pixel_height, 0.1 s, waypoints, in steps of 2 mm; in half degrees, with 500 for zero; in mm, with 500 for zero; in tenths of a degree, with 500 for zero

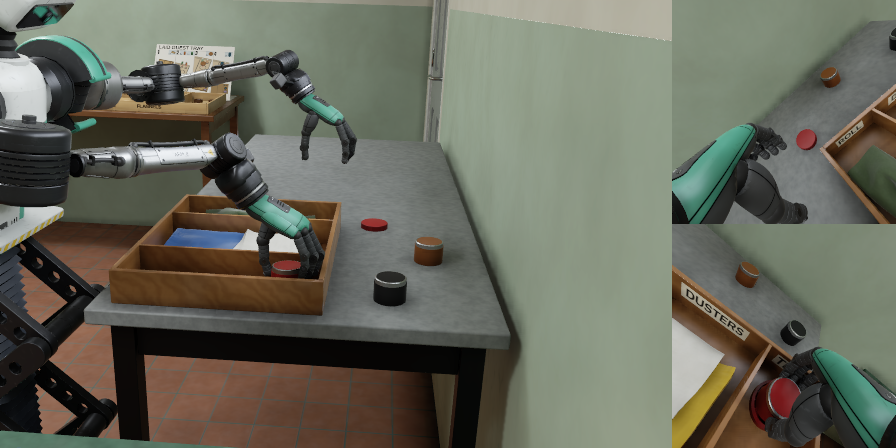R -67 435 1059, 1 100 0, 100 -1 -6, 51, tips 15 13 124, 21 79 125, 4 79 125, -12 73 122, -27 75 109. L -13 334 1487, 0 100 -1, -98 1 20, 76, tips 15 -1 124, 21 -92 126, 4 -92 125, -13 -92 121, -27 -93 108. Base. Camera 1325, 1 32 95, 100 -3 0

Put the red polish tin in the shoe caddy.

R287272442500501500485t501507499i499497500m501497500r500500500l500500500 L325155495500502500499t500500500i500500500m500500500r500501500l500500500 B500500500
